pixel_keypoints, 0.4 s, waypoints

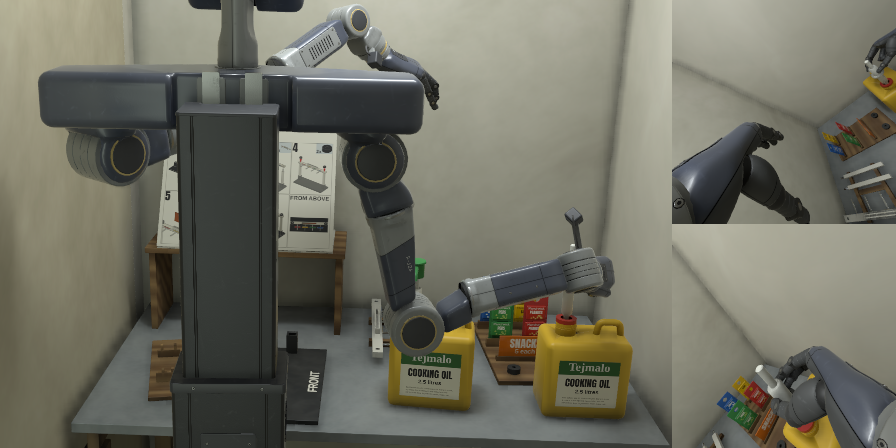R 469 98 1730, -27 18 95, 96 -5 29, 19, tips 16 29 124, 24 63 125, 7 64 124, -10 43 55, -22 42 51. L 152 -247 1860, 7 79 61, -98 18 -12, 96, tips 15 12 123, 21 -106 124, 4 -106 125, -13 -107 122, -28 -104 102. Base. Camera 859, 2 -96 -28

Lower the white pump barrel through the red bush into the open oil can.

R766590507726601507737599505t502516495i498490497m499494498r500500500l501500500 L569250500 B500500500
